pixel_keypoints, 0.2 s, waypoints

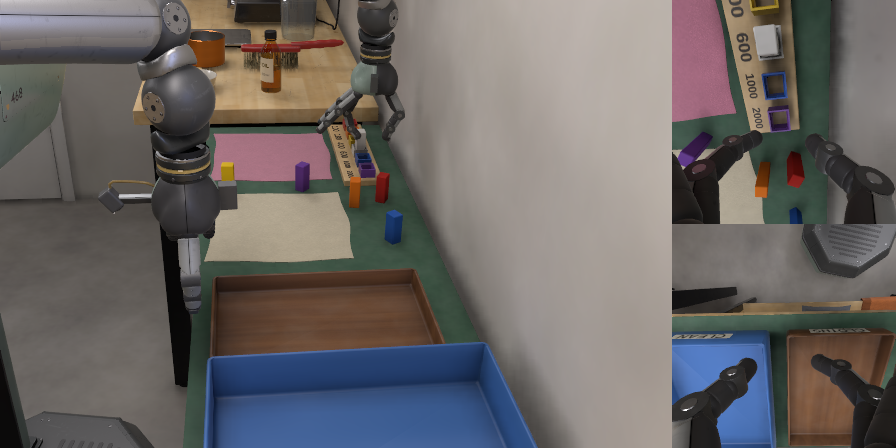R -174 71 894, -3 87 49, -18 -48 86, 52, tips 0 -35 145, 23 103 129, 0 34 147, -23 103 129. L 72 -185 1483, -2 87 48, 100 5 -4, 41, tips 0 30 145, 23 -102 129, 0 -28 147, -23 -102 129. Base. Camera 664, 3 -87 -49

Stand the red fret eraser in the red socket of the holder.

R350454500357612498356561502t500501500i500500500m500500500r500500500 L544294469557384467524380472t500500500i500500500m500500500r500500500 B500500500
